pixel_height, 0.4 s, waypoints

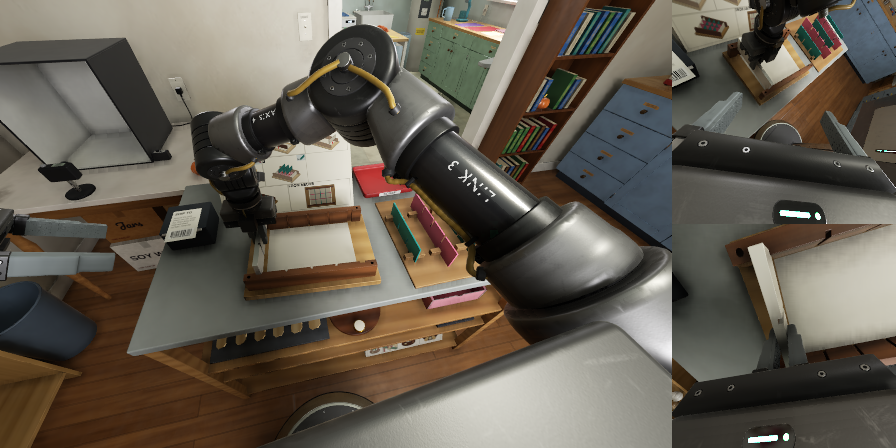R -193 472 379, 0 100 0, 99 0 13, 12. L -314 249 191, 65 63 43, 71 -29 -64, 110. Base. Camera 560, 0 74 67, 100 0 0

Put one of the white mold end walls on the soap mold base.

R260241077500500500488 L096243311500500500500 B500500500
